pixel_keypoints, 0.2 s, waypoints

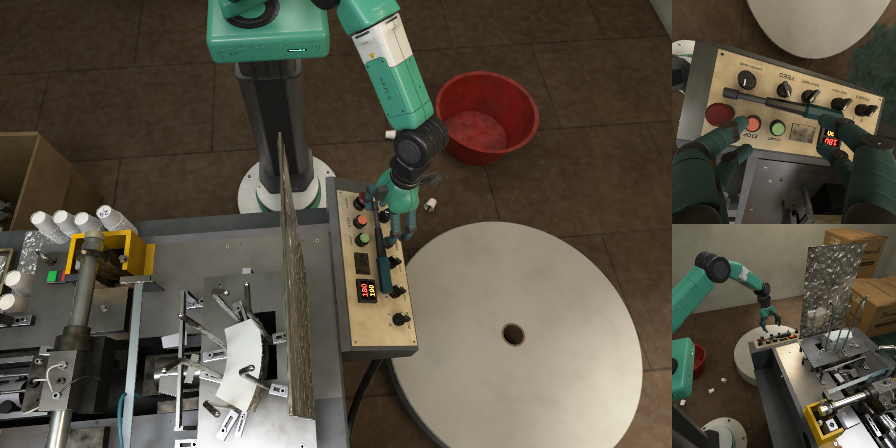R 108 -7 955, -15 54 83, 38 81 -45, 77, tips 18 -47 147, 18 46 147, -18 47 146, -18 -47 147. Camera 1832, 1 -42 -91

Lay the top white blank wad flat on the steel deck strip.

R535430456527460467536518445t500500500i500501500m500501500r500499500
